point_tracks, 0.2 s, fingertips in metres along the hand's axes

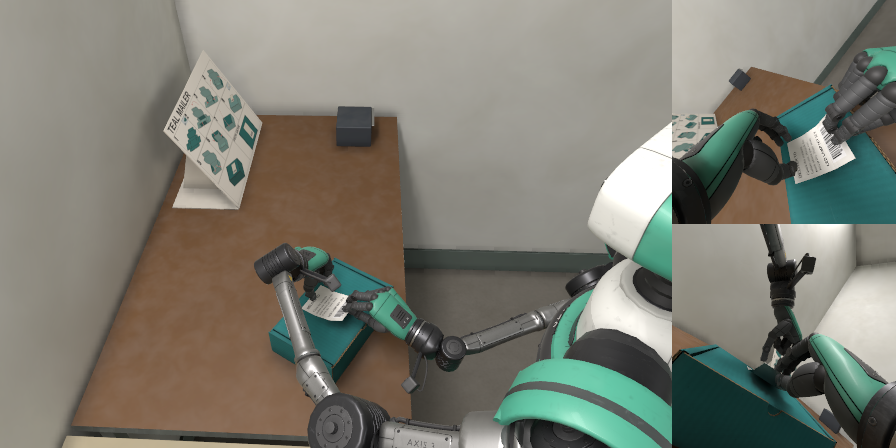R 32 178 1120, -69 0 72, -44 -79 -43, 0, tips 15 42 124, 23 53 125, 6 53 125, -10 43 56, -22 41 51. L -39 136 1149, 4 68 74, -43 68 -60, 32, tips 15 -23 125, 24 -70 126, 6 -70 126, -10 -40 66, -22 -40 60. Base. Camera 1028, -2 -71 -71
0: (394.5, 315.2, 1.033)
1: (352.5, 311.2, 1.124)
2: (348.3, 304.4, 1.115)
3 thumb: (0.015, 0.042, 0.124)
4 index: (0.023, 0.053, 0.125)
5 middle: (0.006, 0.053, 0.125)
6 ring: (-0.010, 0.043, 0.056)
7 little: (-0.022, 0.041, 0.051)
10: (313.0, 250.5, 1.060)
11: (311.4, 295.1, 1.133)
12: (322.2, 277.2, 1.164)
13 thumb: (0.015, -0.023, 0.125)
14 index: (0.024, -0.070, 0.126)
15 middle: (0.006, -0.070, 0.126)
16 ring: (-0.010, -0.040, 0.066)
17 little: (-0.022, -0.040, 0.060)
base: (0.000, 0.000, 0.000)

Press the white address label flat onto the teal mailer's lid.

0: (394.5, 315.2, 1.033)
1: (352.4, 311.2, 1.124)
2: (348.3, 304.4, 1.115)
3 thumb: (0.016, 0.054, 0.119)
4 index: (0.022, 0.047, 0.123)
5 middle: (0.005, 0.047, 0.122)
6 ring: (-0.010, 0.043, 0.055)
7 little: (-0.021, 0.041, 0.052)
10: (313.0, 252.2, 1.064)
11: (311.5, 296.6, 1.137)
12: (322.2, 278.7, 1.168)
14 index: (0.025, -0.070, 0.126)
16 ring: (-0.010, -0.041, 0.066)
17 little: (-0.021, -0.039, 0.059)
